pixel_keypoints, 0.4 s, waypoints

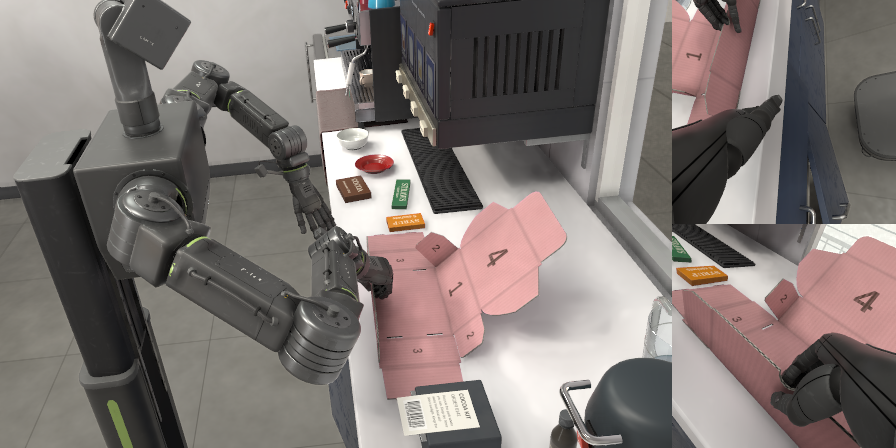R 73 129 1312, -4 65 76, 93 -24 26, 0, tips 12 36 102, 15 47 104, 4 44 103, -10 41 101, -23 46 92. L -85 1 1523, -17 70 69, -66 -60 46, 24, tips 47 -87 63, 23 -119 83, 3 -129 86, -15 -122 81, -34 -103 72. Base. Camera 1725, -8 -85 -51

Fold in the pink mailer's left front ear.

R539538500530593500539590500t493516491i503485493m501495497r500500500l500500500 L470444500459492499468507501i500499498m500499499r500500500 B500500500
